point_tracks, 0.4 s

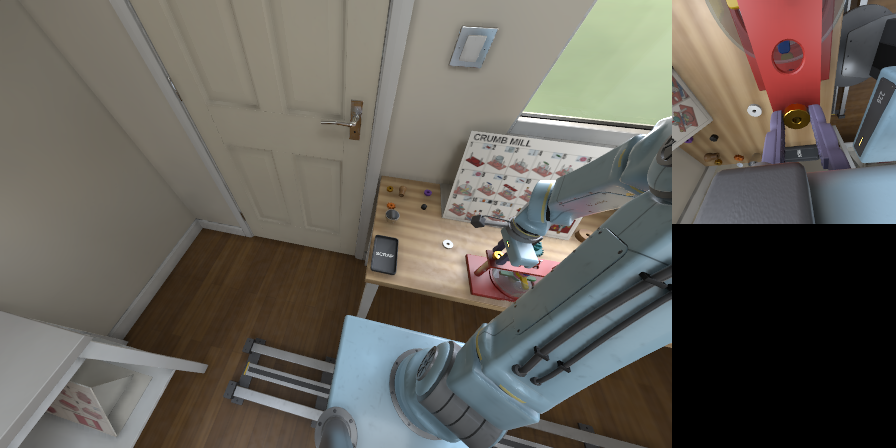R 436 72 601, 1 59 80, -18 79 -58, 26. Base. Camera 660, 0 -60 -80
0: (528.3, 223.2, 0.504)
1: (495.5, 242.6, 0.614)
2: (499.7, 257.3, 0.587)
base: (0.000, 0.000, 0.000)

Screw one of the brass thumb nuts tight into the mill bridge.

0: (534.6, 225.8, 0.500)
1: (504.8, 250.4, 0.600)
2: (499.9, 253.7, 0.594)
